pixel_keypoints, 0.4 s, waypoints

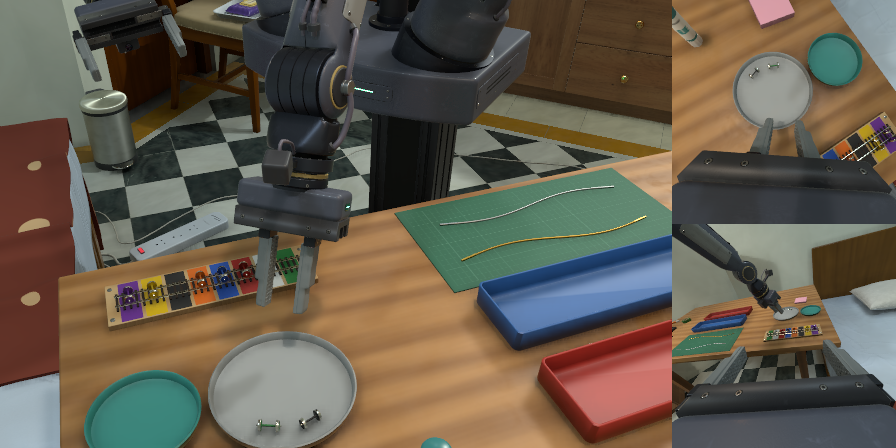R -275 -231 885, 45 73 -52, -89 35 -28, 110. L -56 78 674, -13 98 16, -96 -17 24, 30. Camera 523, 0 -81 -59

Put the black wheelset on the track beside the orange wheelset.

R280181500347233500256272500 L447486431432670415483660444
